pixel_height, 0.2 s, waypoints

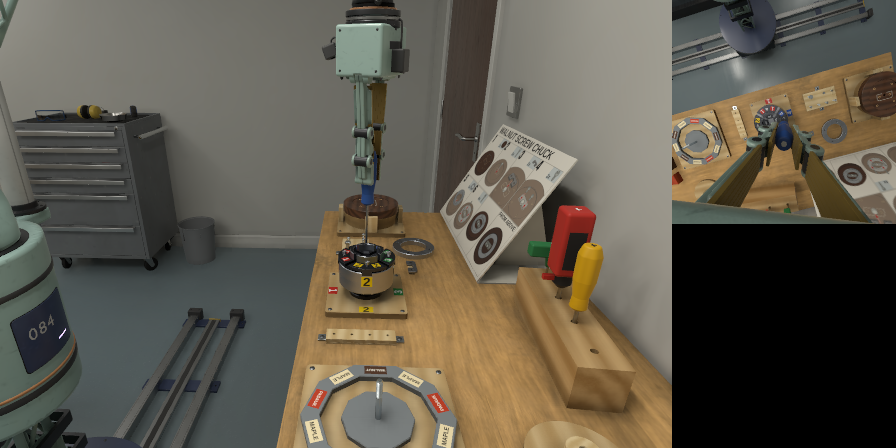R 60 196 753, 0 100 0, 45 0 90, 25. Camera 432, 0 38 93, 100 0 0

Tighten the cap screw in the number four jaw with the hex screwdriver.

R367168235500500500475
